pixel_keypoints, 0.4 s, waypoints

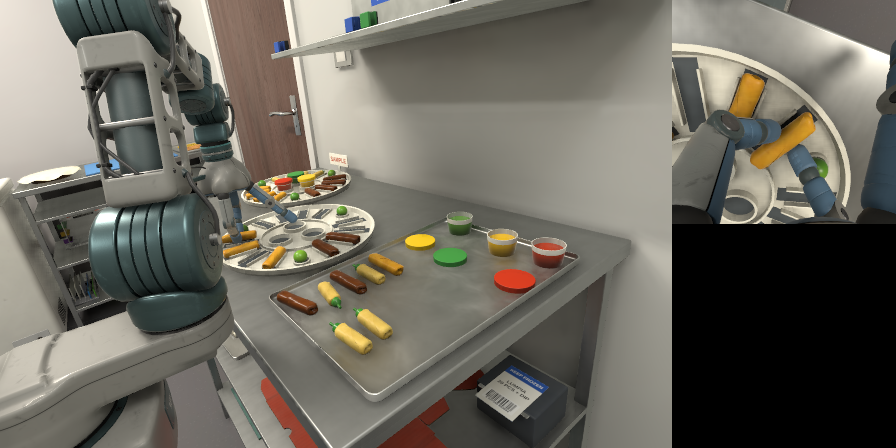R -209 17 807, 13 92 36, -13 -35 93, 17, tips 0 -17 157, 117 0 144, 0 19 158, -120 0 142. Base. Camera 320, -14 -92 -37

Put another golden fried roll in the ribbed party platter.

R388433502401517511402511494t500501501i500500500m500496498r500500501 B500500500
